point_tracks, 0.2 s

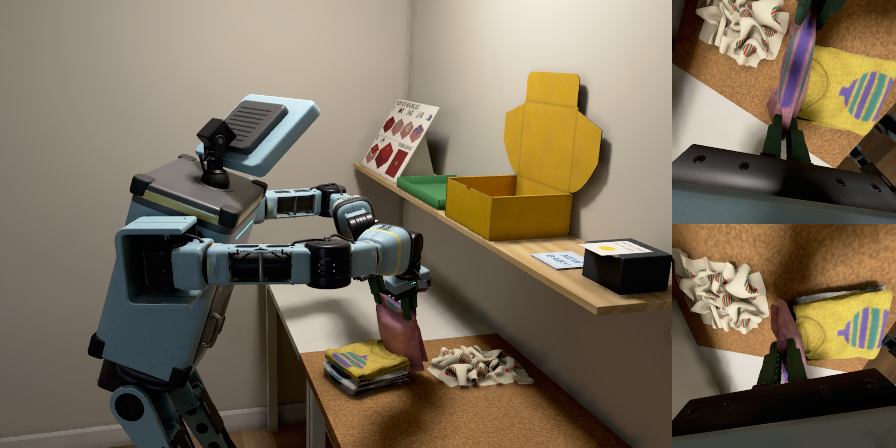R 191 233 1671, 10 89 45, -84 32 -44, 9. L 123 204 1774, 26 94 21, -83 33 -46, 8. Base. Camera 1636, 1 -97 -25
0: (406.2, 273.5, 1.617)
1: (413.0, 310.7, 1.677)
2: (404.1, 315.0, 1.664)
10: (368.8, 256.4, 1.749)
11: (375.5, 299.0, 1.768)
12: (383.6, 295.1, 1.781)
base: (0.000, 0.000, 0.000)

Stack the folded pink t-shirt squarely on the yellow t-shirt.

0: (400.2, 279.6, 1.610)
1: (407.8, 316.3, 1.671)
2: (400.0, 320.4, 1.660)
10: (363.5, 261.5, 1.743)
11: (371.3, 303.7, 1.763)
12: (378.9, 299.9, 1.775)
